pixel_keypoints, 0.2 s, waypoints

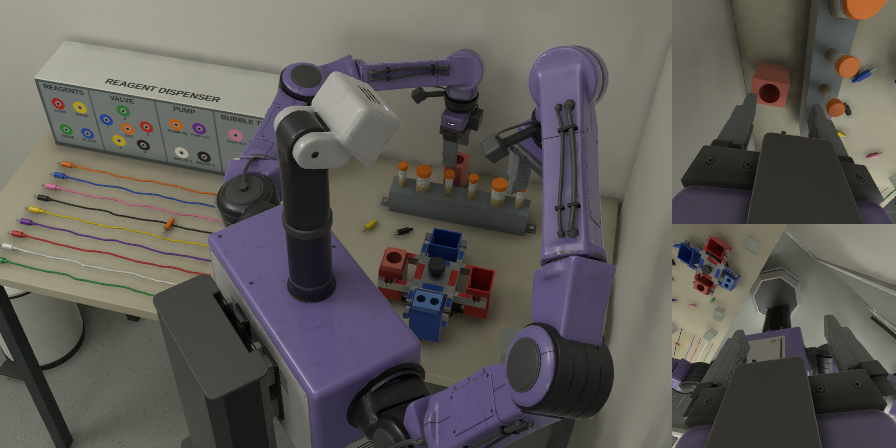R 274 -23 1192, 2 69 72, 50 62 -60, 94. L 255 -158 1912, 2 69 72, -44 66 -62, 65. Base. Camera 1414, -2 -69 -72

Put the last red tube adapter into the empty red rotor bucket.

R718371500 L621324501611407501624372501 B500500500
